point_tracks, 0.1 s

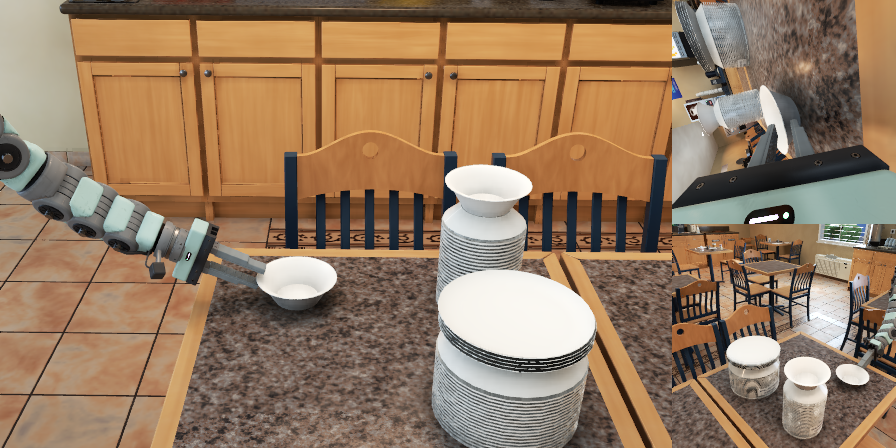R -150 95 1483, 91 37 18, -41 80 43, 24. Base. Camera 1581, 1 -88 -47
0: (194.5, 250.8, 1.461)
1: (259.3, 264.6, 1.474)
2: (250.6, 283.0, 1.493)
base: (0.000, 0.000, 0.000)

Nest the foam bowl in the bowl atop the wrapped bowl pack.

0: (194.6, 250.7, 1.461)
1: (259.3, 264.5, 1.474)
2: (250.6, 282.9, 1.493)
